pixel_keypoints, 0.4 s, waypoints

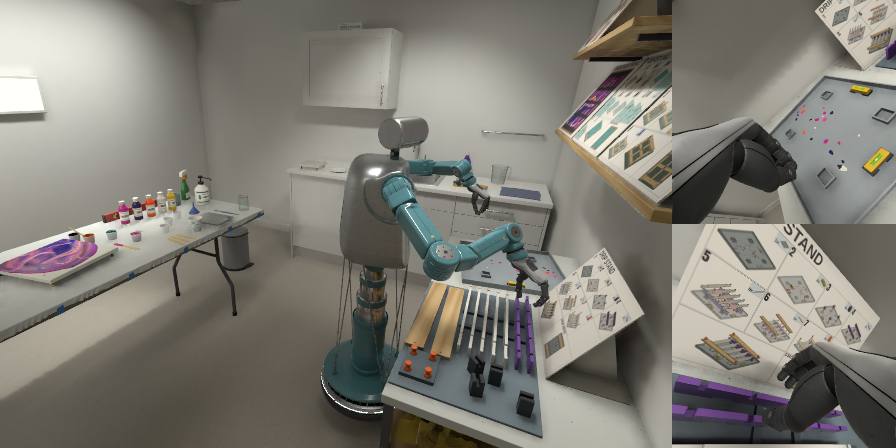R 636 244 1166, -3 93 36, 63 30 -72, 42, tips 15 18 125, 22 76 125, 4 75 126. L 672 -56 1669, -3 93 35, -93 -15 34, 0, tips 14 -42 123, 21 -50 125, 4 -49 124. Base. Camera 738, 3 -93 -36

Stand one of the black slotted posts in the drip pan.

R709598368690639384709662360t500500500i500500500m500500500 L644444500t502489496i499509496m500503499 B500500500
